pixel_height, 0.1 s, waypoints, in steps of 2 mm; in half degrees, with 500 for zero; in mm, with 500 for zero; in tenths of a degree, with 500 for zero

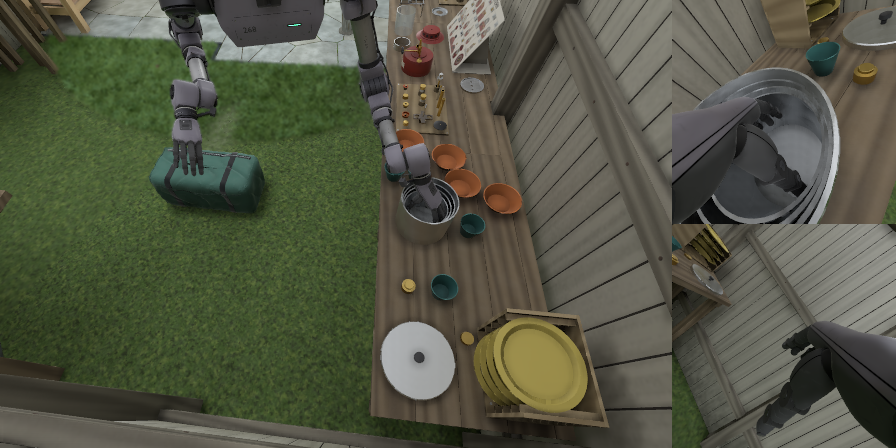R -446 773 673, -11 83 -55, 39 -47 -79, 96, tips 15 -12 123, 26 106 124, 5 106 125, -16 106 122, -40 102 103. L 274 978 611, -22 97 -9, -80 -13 59, 96, tips 15 1 126, 27 -118 118, 5 -117 119, -17 -119 115, -41 -107 100. Base. Camera 1867, -1 86 51, 100 2 0

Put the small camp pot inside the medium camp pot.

R195165547501501500500t500500500i500500500m500500500r500500500l500500500 L413220445499499499500t512545475i501496498m500482490r500499499l497487487 B501500500
